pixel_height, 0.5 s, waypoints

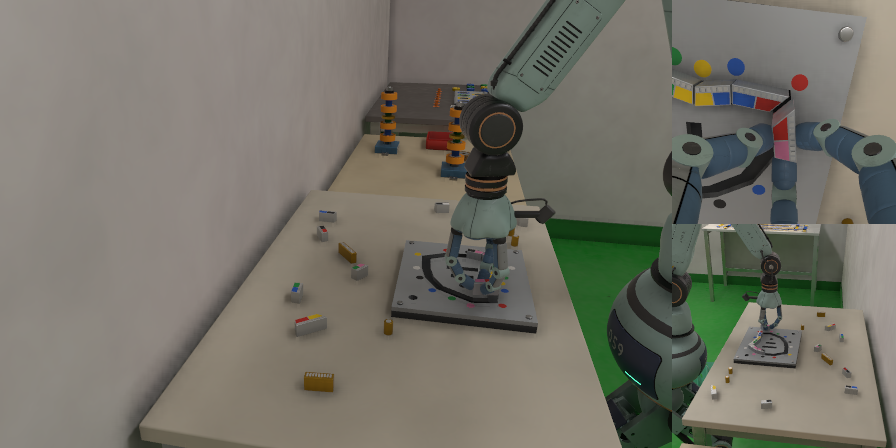R 226 430 755, 5 100 0, -59 2 -81, 13, tips 0 -15 146, 14 7 146, -11 7 145. Base. Camera 484, 0 40 92, 100 0 0

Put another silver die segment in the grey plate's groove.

R477285046500499501487t500510495i488491493m510494495 B500500500
